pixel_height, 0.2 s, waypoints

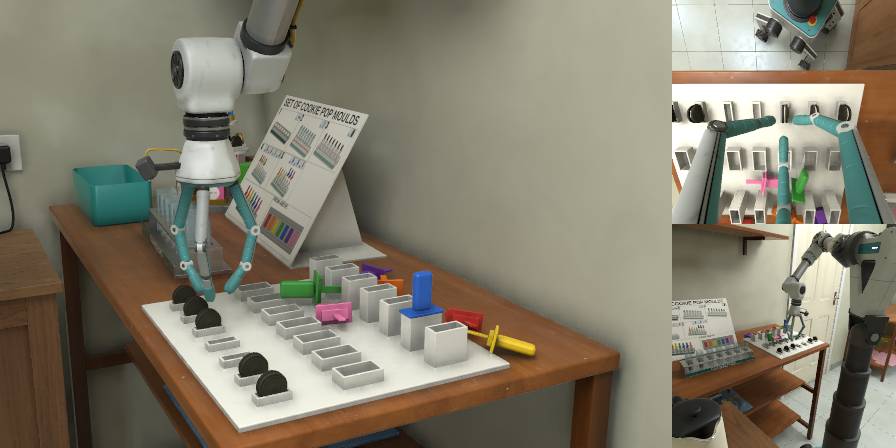R -165 347 1019, 0 100 0, 5 0 100, 30, tips 0 -21 200, 19 11 200, -19 10 199. Base. Camera 419, 0 25 97, 100 0 0

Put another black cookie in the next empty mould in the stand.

R212288069501501500500i500500500m500500500 B500500500
